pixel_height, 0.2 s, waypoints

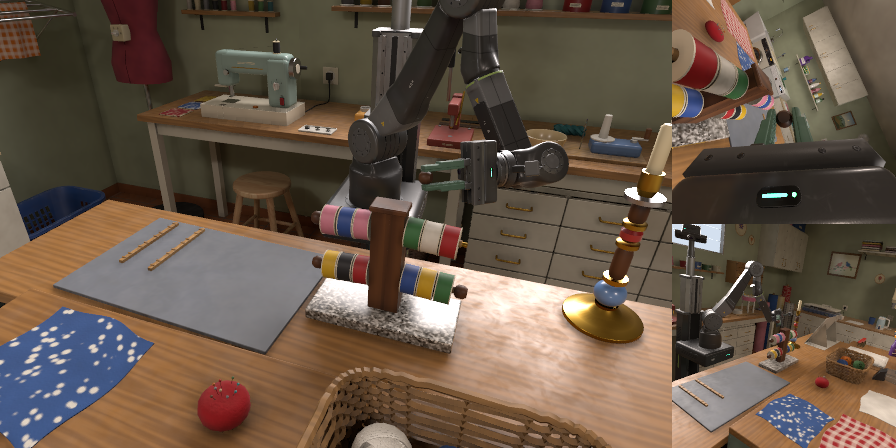R 165 316 747, -97 1 -24, -8 -95 29, 22. Base. Camera 570, 0 48 88, 100 0 0

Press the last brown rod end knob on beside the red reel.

R455194236516489508478 B500500500
